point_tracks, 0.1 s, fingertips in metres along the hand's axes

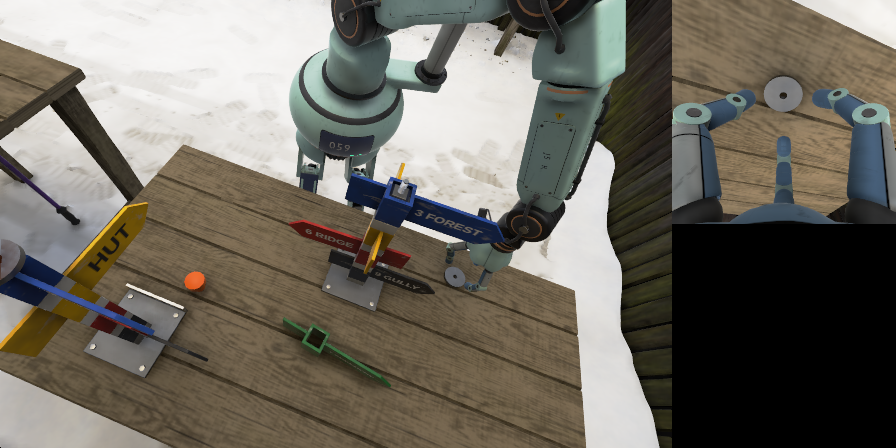R 323 111 758, -13 50 85, 85 49 -17, 68, tips 0 -42 146, 36 21 147, -36 21 147. Base. Camera 727, 13 -50 -86
0: (492.2, 246.3, 0.655)
1: (448.7, 258.5, 0.765)
2: (481.3, 276.7, 0.750)
3 thumb: (0.000, -0.042, 0.146)
4 index: (0.036, 0.021, 0.147)
5 middle: (-0.036, 0.021, 0.147)
base: (0.000, 0.000, 0.000)

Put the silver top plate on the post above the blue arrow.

0: (485.4, 251.2, 0.676)
1: (444.1, 262.3, 0.786)
2: (475.7, 280.1, 0.772)
